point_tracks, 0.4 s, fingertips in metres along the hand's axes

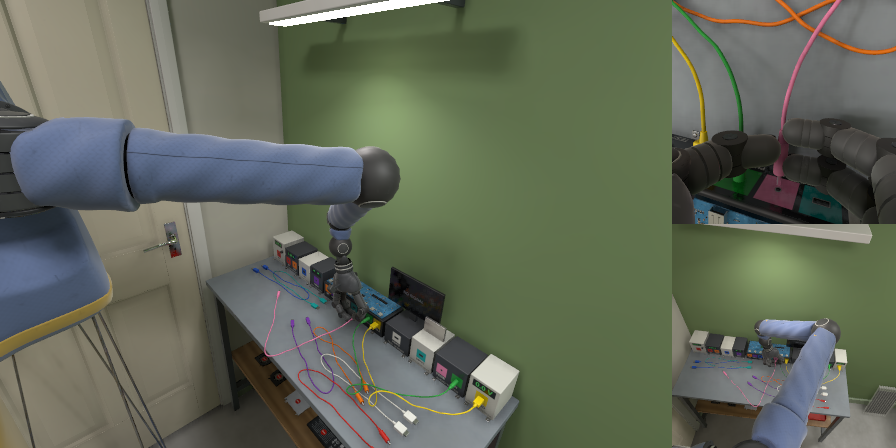R 57 326 1153, 16 96 21, -67 -5 74, 1, tips 0 -14 159, 15 8 160, -15 10 161. Base. Camera 814, 1 -91 -41
0: (346.3, 285.2, 1.127)
1: (353.8, 318.2, 1.145)
2: (349.5, 316.6, 1.160)
3 thumb: (0.000, -0.014, 0.159)
4 index: (0.015, 0.008, 0.160)
5 middle: (-0.015, 0.010, 0.161)
base: (0.000, 0.000, 0.000)

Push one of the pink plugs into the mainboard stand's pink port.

0: (348.1, 284.3, 1.132)
1: (355.6, 317.1, 1.150)
2: (351.5, 315.6, 1.165)
3 thumb: (0.000, 0.006, 0.144)
4 index: (0.015, -0.006, 0.151)
5 middle: (-0.015, -0.008, 0.150)
base: (0.000, 0.000, 0.001)
